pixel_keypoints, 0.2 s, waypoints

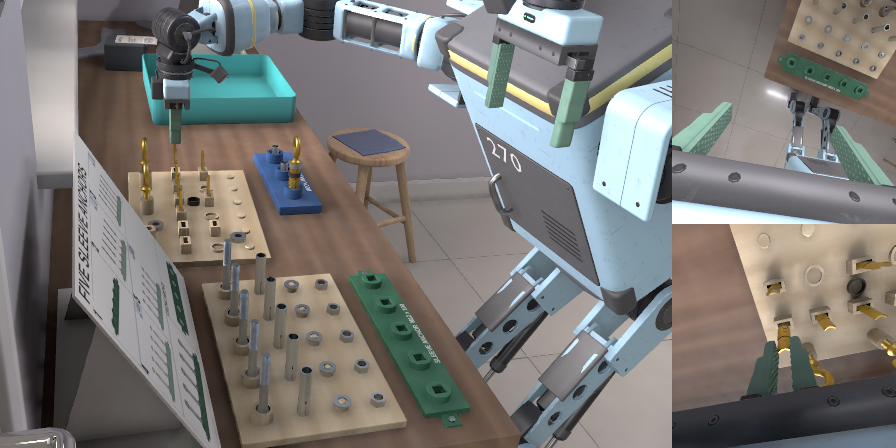R -317 -175 1504, -11 88 46, 24 48 -85, 14. L 209 -119 838, -9 88 47, -41 -46 79, 110. Base. Camera 689, 9 -88 -47

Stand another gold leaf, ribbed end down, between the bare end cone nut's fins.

R347252495346338491347344499 L713171500 B500500500
